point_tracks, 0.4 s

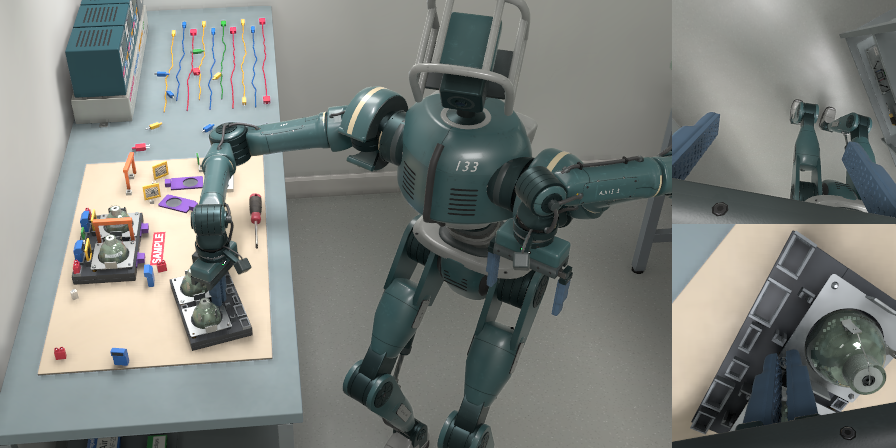R -248 156 1901, 1 79 61, -44 56 -71, 7. L 315 114 1503, 1 79 61, -80 -36 48, 110. Base. Camera 1339, -1 -79 -61
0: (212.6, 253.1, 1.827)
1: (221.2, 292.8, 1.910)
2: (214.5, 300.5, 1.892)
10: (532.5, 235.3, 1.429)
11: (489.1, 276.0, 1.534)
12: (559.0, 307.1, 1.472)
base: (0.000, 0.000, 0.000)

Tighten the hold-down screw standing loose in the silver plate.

0: (212.6, 253.1, 1.827)
1: (226.4, 295.1, 1.905)
2: (209.3, 298.3, 1.897)
10: (532.5, 235.1, 1.429)
11: (489.1, 275.9, 1.534)
12: (559.0, 306.9, 1.472)
